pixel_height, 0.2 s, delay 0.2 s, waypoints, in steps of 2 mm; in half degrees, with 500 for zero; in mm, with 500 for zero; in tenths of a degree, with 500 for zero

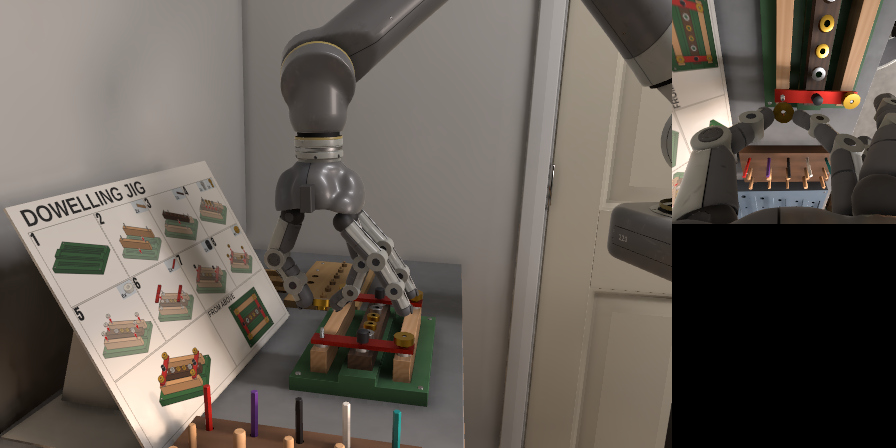R -14 258 703, 3 100 -1, 97 -3 -23, 22, tips 0 -24 175, 30 111 167, 0 21 178, -30 110 167. Base. Camera 1243, 0 23 97, 100 -2 0

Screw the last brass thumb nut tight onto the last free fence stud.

R321297489505500498486t500503499i500500500m500496499 B500500500
